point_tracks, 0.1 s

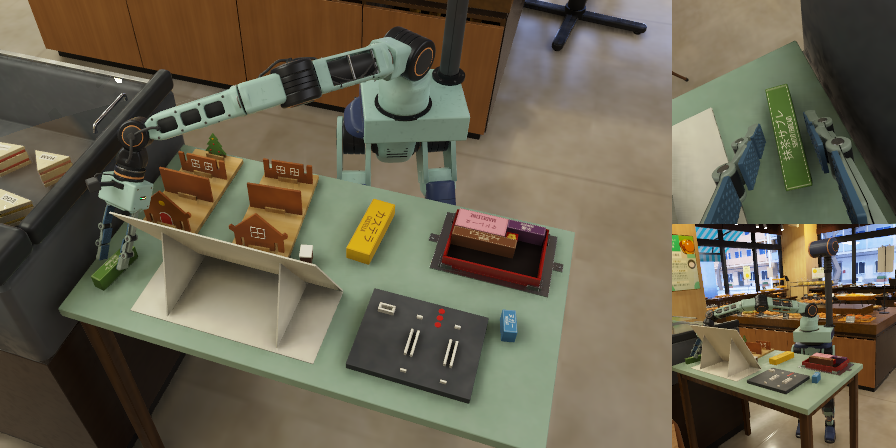R -494 69 1492, -27 93 27, -87 -35 36, 48. Base. Camera 1180, -1 -68 -73
0: (122.2, 203.6, 1.460)
1: (123.9, 259.7, 1.480)
2: (101.1, 248.5, 1.504)
base: (0.000, 0.000, 0.000)

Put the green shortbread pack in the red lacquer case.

0: (122.5, 203.8, 1.460)
1: (118.4, 257.1, 1.486)
2: (106.4, 251.1, 1.498)
